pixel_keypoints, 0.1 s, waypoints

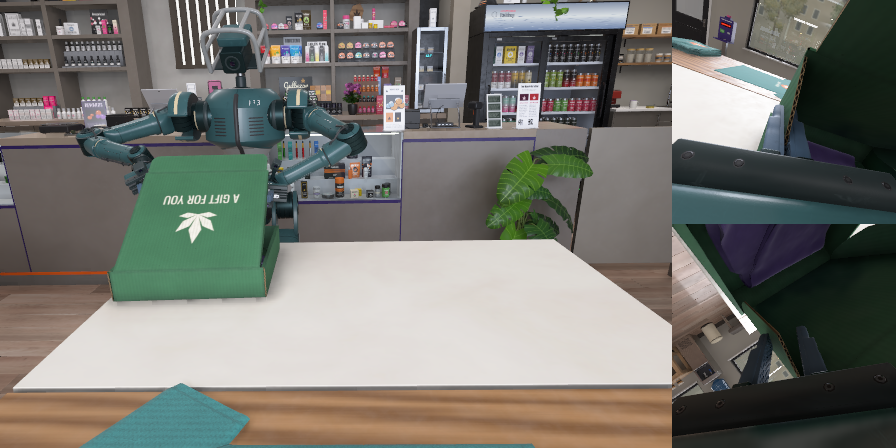R -508 -80 1209, 44 59 -68, 87 -47 15, 30. L -190 -71 1199, 10 24 -97, -99 -5 -12, 3. Base. Camera 472, -2 -95 -30

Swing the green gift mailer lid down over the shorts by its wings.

R308430506310466506324454507 L432455506425463505435465506 B500500500
